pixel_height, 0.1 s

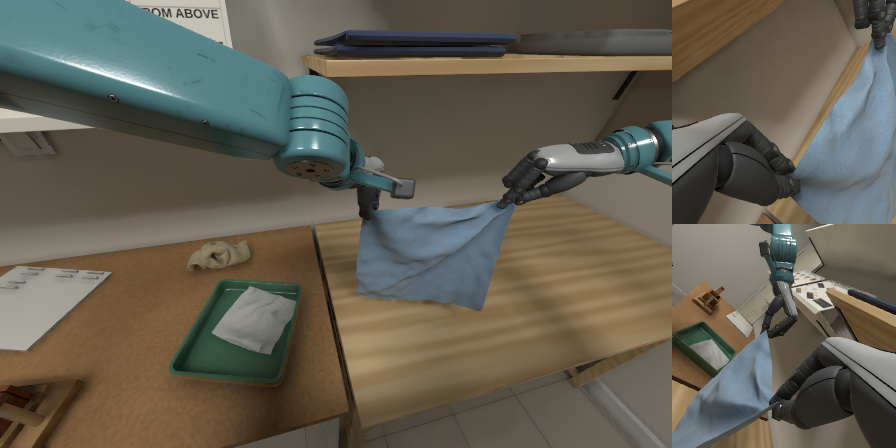R 301 214 334, -39 90 18, -89 -42 16, 0, tips 10 44 124, 17 50 125, 6 45 63. L 59 229 328, 15 98 15, -36 19 -91, 0, tips 15 -43 124, 21 -51 126, 4 -44 123. Base. Head -12 38. Camera 552, 0 62 79, 100 0 0

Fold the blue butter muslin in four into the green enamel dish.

R502207328497501501500t509529486i505472484m500500500 L368203338504501514500t505470485i498522489m501507497 B500500500 E499500
